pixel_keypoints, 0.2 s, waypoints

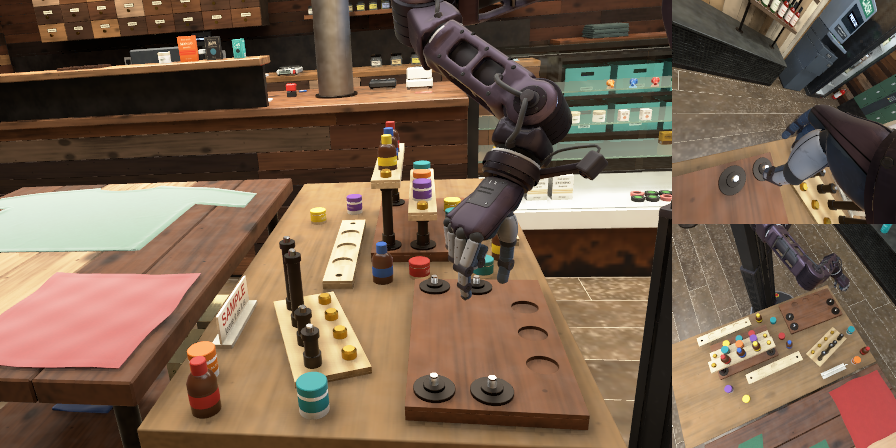R 170 66 631, 7 94 34, -83 25 -50, 30, tips 13 10 105, 13 69 106, 5 37 63, -8 34 56, -18 33 50. Base. Camera 477, -7 -94 -34

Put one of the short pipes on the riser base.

R650461512663597513630620510t499500500i500500500m500500500r500500500l501500500
